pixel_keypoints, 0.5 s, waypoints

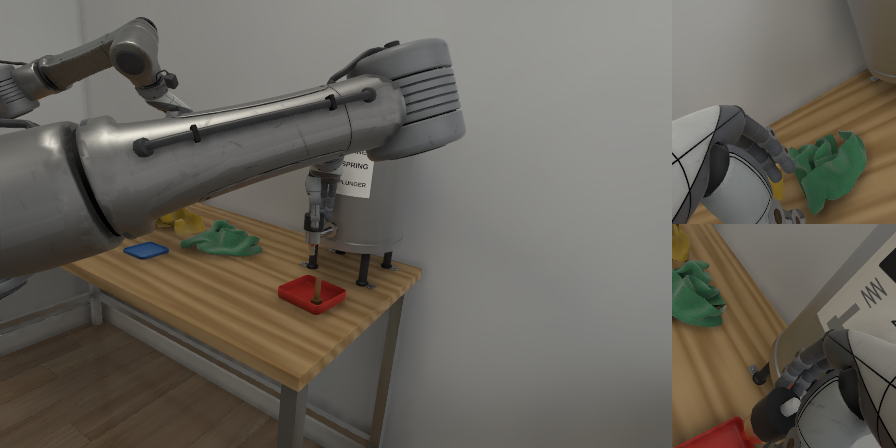R -46 -11 882, -10 95 29, 3 -29 96, 52, tips 13 17 134, 25 85 136, 6 85 135, -11 85 132. L -361 -161 940, -10 95 29, -36 24 -90, 36, tips 14 -25 134, 25 -76 135, 6 -77 135, -11 -77 131. Camera 1226, 10 -95 -29

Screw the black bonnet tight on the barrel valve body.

R483410499477495514478486485t501507500i500492499m500493499r500487500 L345316500336397496354394503t500500500m500500499r500500500
